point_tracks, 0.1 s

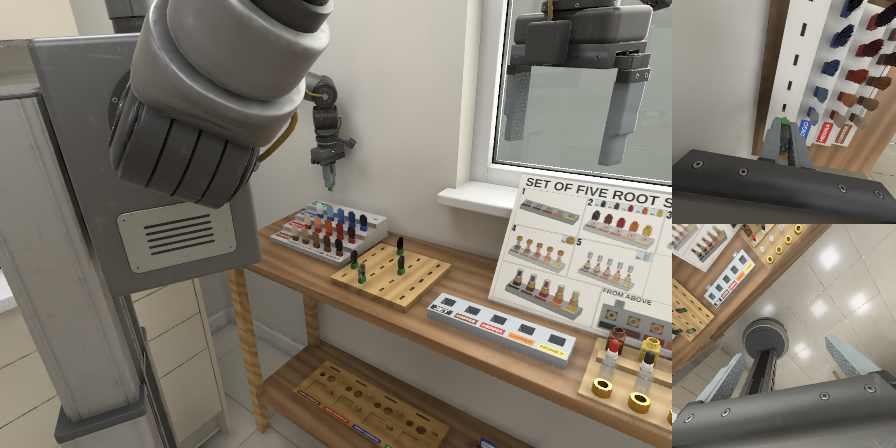R 232 -89 439, 6 91 41, 38 36 -85, 110. L -20 -134 1352, 6 91 41, -65 35 -68, 11. Base. Camera 584, -6 -91 -41
0: (577.2, 10.2, 0.389)
1: (510.7, 128.0, 0.494)
2: (615.9, 151.6, 0.383)
10: (326.4, 144.9, 1.303)
11: (325.8, 182.9, 1.342)
12: (332.1, 180.2, 1.362)
base: (0.000, 0.000, 0.000)

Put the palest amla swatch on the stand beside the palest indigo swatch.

0: (577.4, 10.2, 0.389)
1: (510.8, 128.0, 0.494)
2: (616.0, 151.7, 0.383)
10: (327.2, 154.1, 1.314)
11: (327.7, 191.0, 1.357)
12: (331.7, 189.2, 1.370)
